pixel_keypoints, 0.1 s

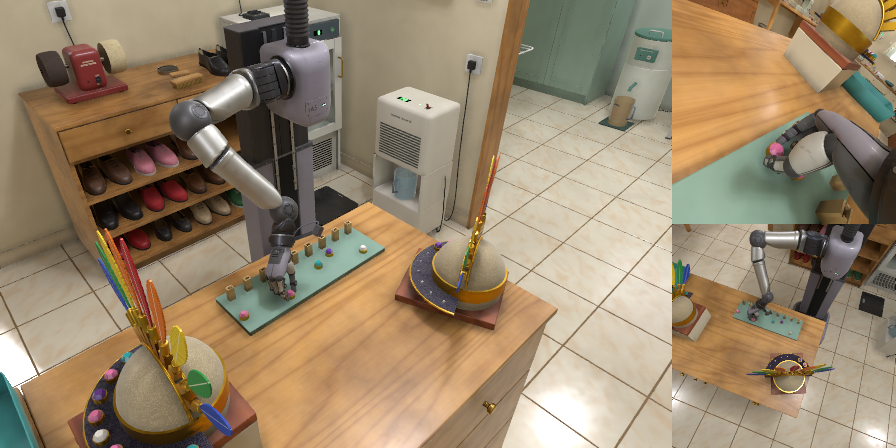R -113 168 1157, 25 85 47, -43 53 -73, 11, tips 13 22 105, 13 53 105, 5 37 62, -8 34 55. Base. Camera 839, -1 -81 -58

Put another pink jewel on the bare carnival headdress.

R439539497456595494452603500t501514496i502489497m500500497r500500498 B500500500
